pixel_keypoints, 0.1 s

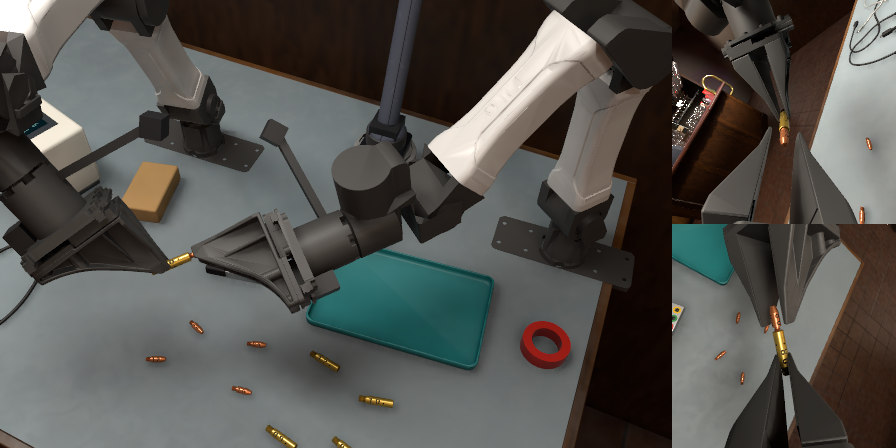R -182 37 664, 54 74 40, 25 31 -92, 8. L -136 28 672, -91 39 -11, -3 22 97, 24. Camera 736, 1 -66 -75

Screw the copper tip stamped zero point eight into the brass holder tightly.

R243418500324547494323558506 L475472500371541483368535518
